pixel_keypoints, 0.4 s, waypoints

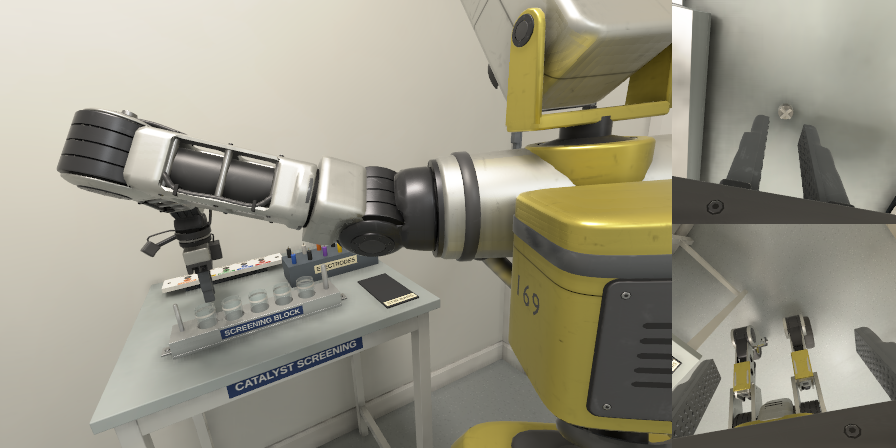R 439 -156 618, 11 96 27, 98 -6 -19, 110. L -284 154 671, 11 95 28, -38 -22 90, 26. Base. Camera 346, -11 -96 -27

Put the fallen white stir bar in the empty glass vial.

R715292500 L360529502373598501373611502 B500500500
